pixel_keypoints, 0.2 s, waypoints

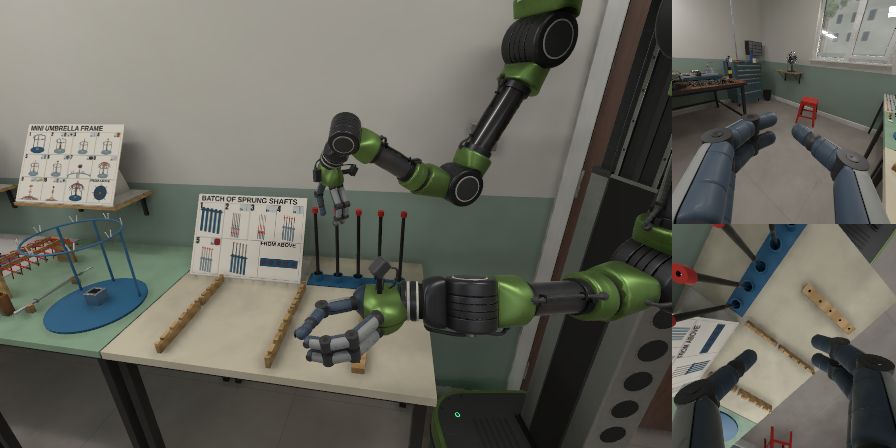R -14 -24 898, 3 92 40, 57 31 -76, 60, tips 0 -39 145, 12 38 146, -12 38 147. L -34 155 446, -87 28 -40, -48 -32 82, 16, tips 0 17 146, 12 -16 147, -12 -16 146. Base. Camera 1364, -2 -92 -40

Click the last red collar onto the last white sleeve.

done
